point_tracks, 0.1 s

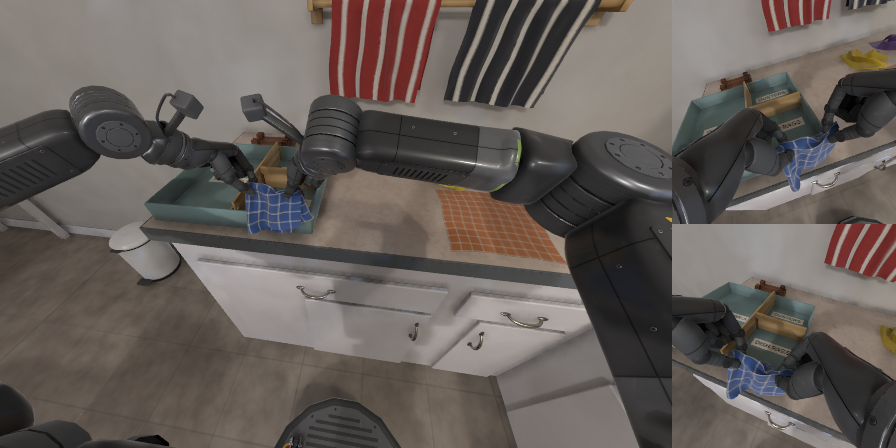R -99 -69 472, -48 59 65, 11 -69 71, 0, tips 15 39 124, 16 55 125, 7 45 63, -10 43 56, -22 42 51. L -181 -75 476, 44 68 59, -11 69 -71, 0, tips 18 -40 123, 18 -56 124, 6 -45 63, -10 -43 56, -22 -42 51. Base. Head 8 42. Camera 430, 0 -72 -69
0: (311.4, 143.3, 0.394)
1: (287.0, 193.2, 0.464)
2: (289.4, 187.6, 0.479)
3: (0.015, 0.039, 0.124)
4: (0.016, 0.055, 0.125)
5: (0.007, 0.045, 0.063)
6: (-0.010, 0.043, 0.056)
7: (-0.022, 0.042, 0.051)
10: (206.0, 136.7, 0.406)
11: (248.0, 190.7, 0.469)
12: (251.6, 185.2, 0.483)
13: (0.018, -0.040, 0.123)
14: (0.018, -0.056, 0.124)
15: (0.006, -0.045, 0.063)
16: (-0.010, -0.043, 0.056)
17: (-0.022, -0.042, 0.051)
base: (0.000, 0.000, 0.000)
head: (0.139, 0.732)

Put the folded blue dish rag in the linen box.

0: (311.7, 143.4, 0.393)
1: (287.1, 193.2, 0.464)
2: (289.6, 187.6, 0.478)
3: (0.017, 0.058, 0.116)
4: (0.020, 0.036, 0.116)
7: (-0.021, 0.041, 0.051)
10: (206.0, 136.6, 0.405)
11: (248.0, 190.7, 0.468)
12: (251.7, 185.1, 0.483)
13: (0.017, -0.055, 0.116)
14: (0.019, -0.041, 0.118)
17: (-0.021, -0.041, 0.051)
base: (-0.003, 0.023, 0.000)
